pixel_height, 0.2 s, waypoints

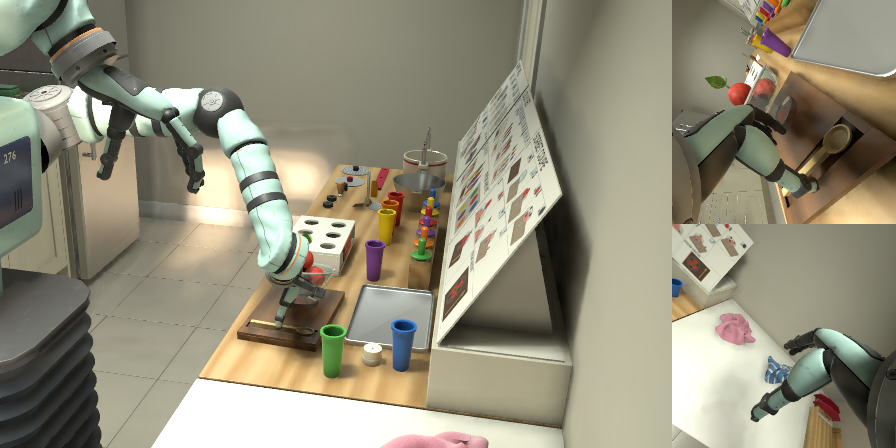R -183 235 724, 0 100 0, 98 0 -19, 81, tips 13 -10 103, 18 89 104, 3 90 105. L -73 659 1232, -22 97 11, -24 6 -97, 51, tips 17 9 102, 13 -73 106, 5 -37 62. Base. Camera 697, 1 36 93, 100 -3 0

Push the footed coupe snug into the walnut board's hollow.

R148173463500500500500 L283299066500501500487t496486503i500499499m500500499 B500500500
